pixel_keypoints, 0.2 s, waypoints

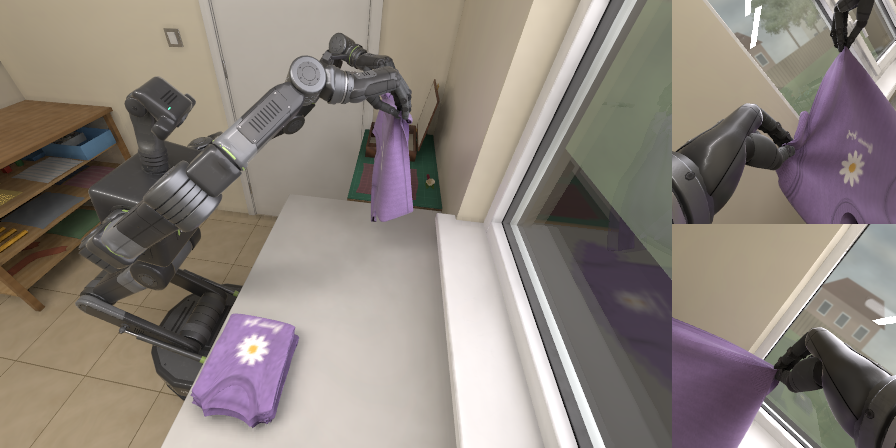R 140 -250 667, 64 46 61, 73 -61 -31, 0, tips 14 39 125, 21 49 125, 5 51 127, -12 46 122, -27 49 110. L 154 -402 929, 43 88 20, -56 9 82, 0, tips 18 -38 124, 22 -52 126, 7 -48 124, -12 -47 122, -28 -49 109. Base. Camera 749, 1 -75 -66

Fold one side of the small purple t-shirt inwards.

R531266501559334501566324501t507545472i496474485m500484491r500500500l500500500 L533245501547305501551301501t504457474i496528485m498511494l500500500 B500500500
